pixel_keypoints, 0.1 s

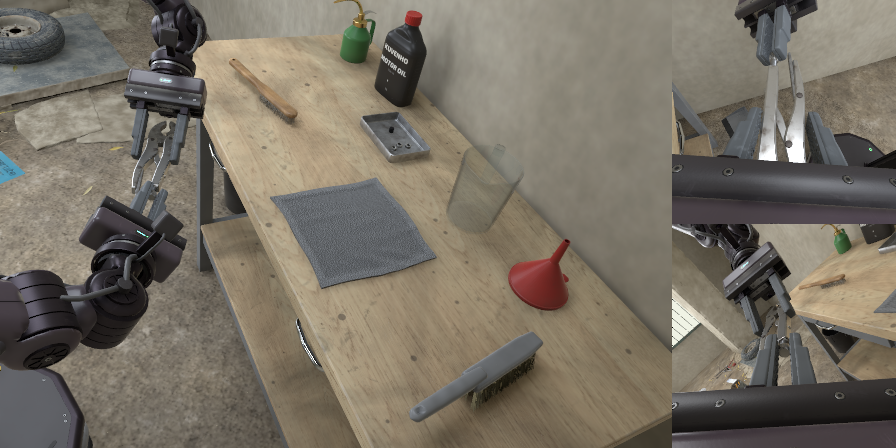R -248 -39 751, -3 -62 78, 76 50 42, 11. L -267 -106 822, -10 96 -24, -99 -13 -11, 45. Camera 1600, 17 -71 -68

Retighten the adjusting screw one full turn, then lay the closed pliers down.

R294543500311450503324461497 L334283499300388500340396499
